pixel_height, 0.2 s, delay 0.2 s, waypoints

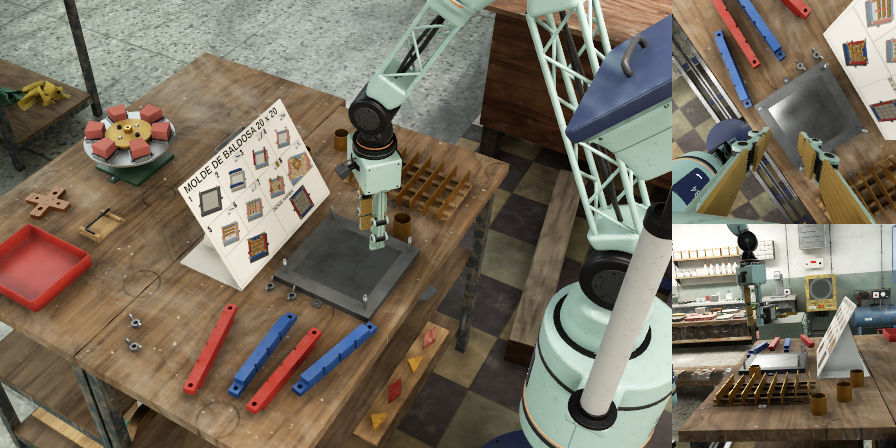R 77 1206 1280, 1 100 2, -31 -2 95, 56. Base. Camera 1403, 0 68 73, 100 0 0

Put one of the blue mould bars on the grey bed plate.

R356270159498475501500 B500499500
